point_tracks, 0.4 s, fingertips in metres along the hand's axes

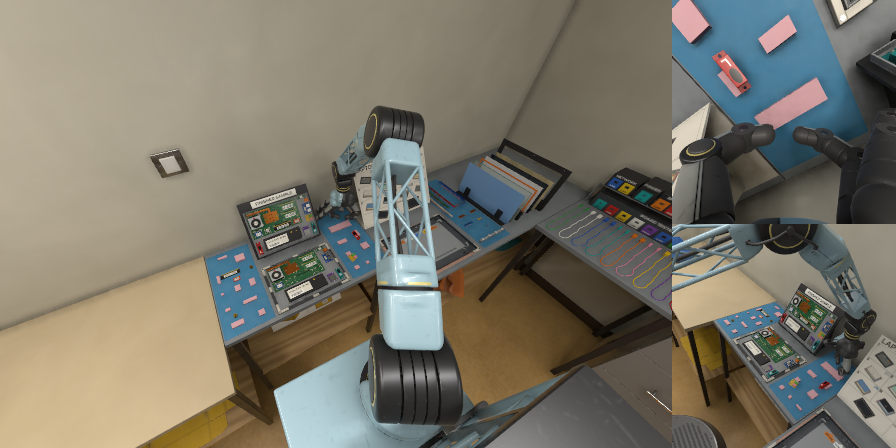R 30 -28 1253, 0 70 71, -99 -9 9, 21, tips 0 -23 158, 30 121 160, 0 21 160, -30 124 157. Base. Camera 936, 0 -69 -72
0: (341.8, 198.2, 1.168)
1: (345.4, 217.6, 1.251)
2: (337.1, 216.9, 1.255)
3 thumb: (0.000, -0.023, 0.158)
4 index: (0.030, 0.121, 0.160)
5 middle: (0.000, 0.021, 0.160)
6 ring: (-0.030, 0.124, 0.157)
base: (0.000, 0.000, 0.000)

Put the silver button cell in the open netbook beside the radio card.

0: (339.0, 194.6, 1.186)
1: (343.2, 213.3, 1.273)
2: (335.0, 213.8, 1.271)
4 index: (0.030, 0.125, 0.157)
